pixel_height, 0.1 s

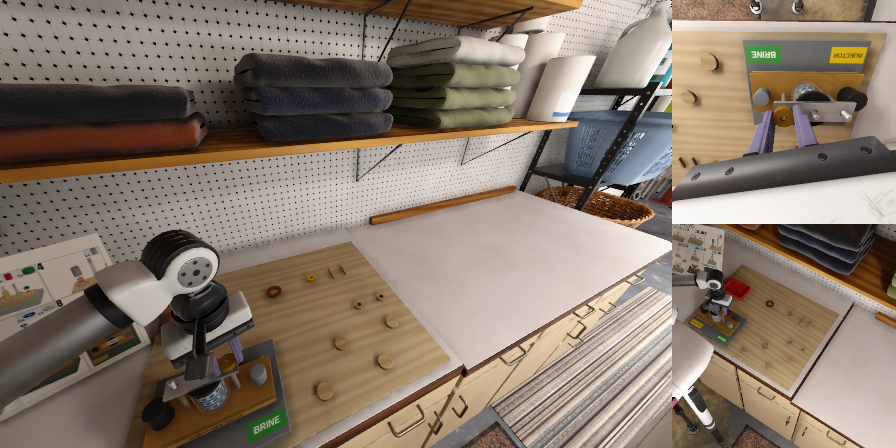R -190 404 214, 0 100 0, -80 0 -60, 26. Base. Camera 556, 0 51 86, 100 0 0

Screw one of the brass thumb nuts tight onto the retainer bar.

R225360152500552499486 B500500500
